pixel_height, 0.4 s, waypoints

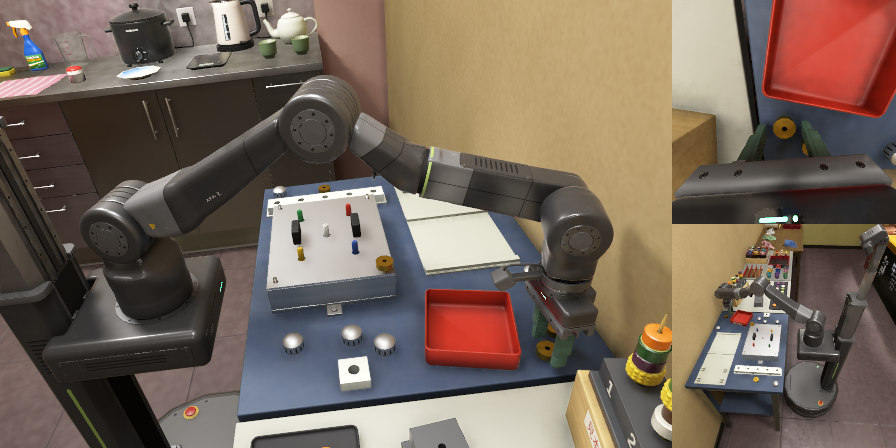R 275 586 508, 0 100 0, -12 0 99, 49. Base. Camera 608, -5 54 84, 100 10 0

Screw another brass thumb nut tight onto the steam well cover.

R547349010500500500460 B500500500
